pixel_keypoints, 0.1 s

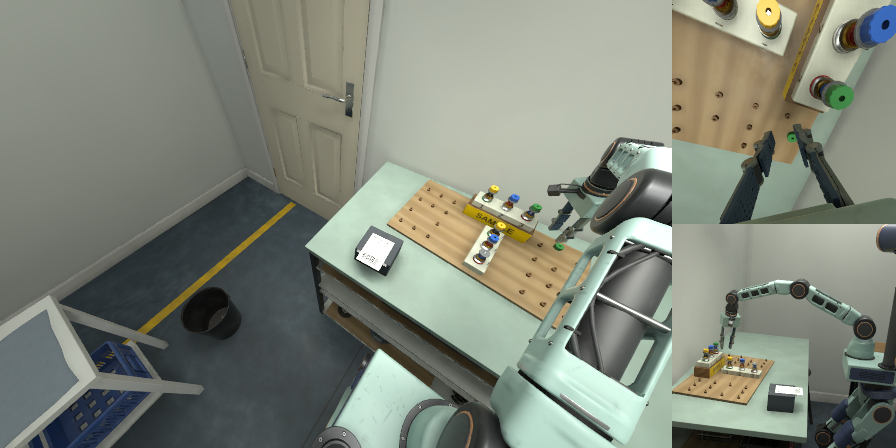R 698 22 697, 23 61 76, 11 -79 60, 35. Base. Camera 673, 0 -62 -78

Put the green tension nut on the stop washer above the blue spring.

R752479523735525521724504521
